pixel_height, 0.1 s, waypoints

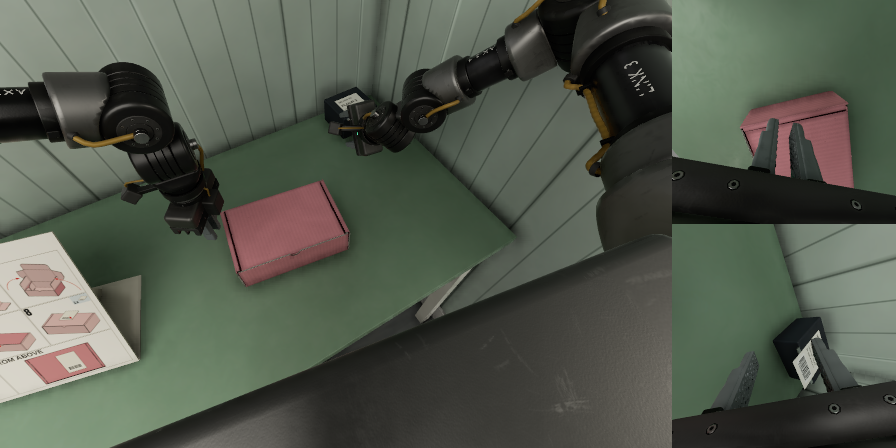R 30 545 618, -36 63 69, -22 -77 59, 60. L -244 538 324, 0 100 0, 8 0 100, 14. Base. Head -20 58. Camera 687, 0 85 53, 100 0 0

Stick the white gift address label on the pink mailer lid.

R364124114508489499500 L205219147500473500500 B500500500 E501500
